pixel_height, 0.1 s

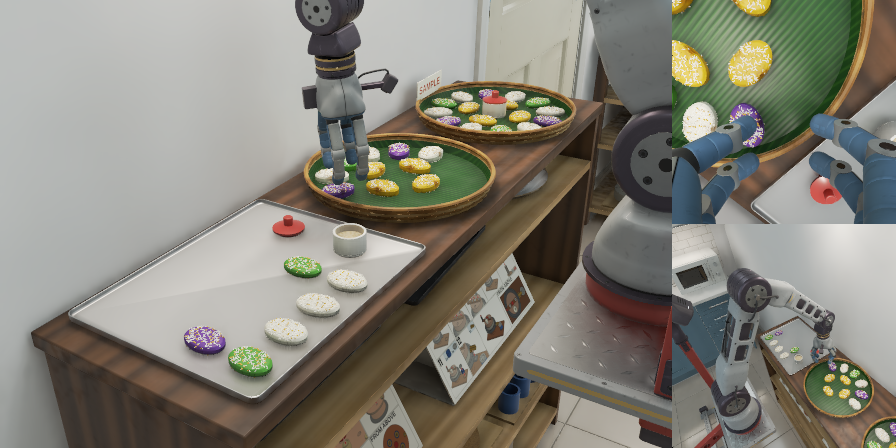R 0 467 1091, 6 100 2, 22 1 -98, 44, tips 18 -30 147, 18 30 146, -18 30 146, -18 -31 147. Camera 544, -1 46 89, 100 3 0

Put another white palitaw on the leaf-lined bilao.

R343174079499518505501t500500500i500500500m500500500r500500500
